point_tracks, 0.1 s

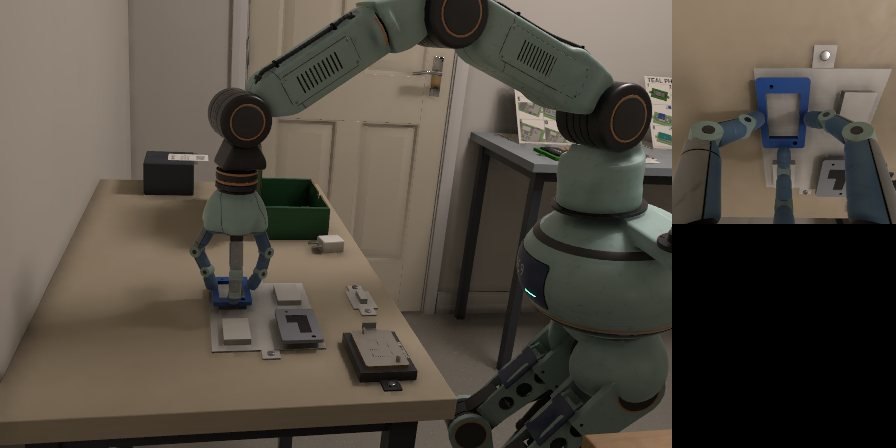R -154 91 980, -9 95 31, 95 18 -27, 51, tips 0 -34 146, 29 18 146, -28 16 146. Camera 439, 8 -95 -32
0: (234.7, 207.5, 0.942)
1: (210.3, 279.6, 0.989)
2: (253.3, 289.2, 0.970)
3: (0.000, -0.034, 0.146)
4: (0.029, 0.018, 0.146)
5: (-0.028, 0.016, 0.146)

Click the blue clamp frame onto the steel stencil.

0: (235.0, 204.3, 0.940)
1: (215.0, 277.6, 0.985)
2: (249.0, 285.1, 0.970)
3: (0.000, -0.026, 0.144)
4: (0.018, 0.010, 0.143)
5: (-0.019, 0.011, 0.143)
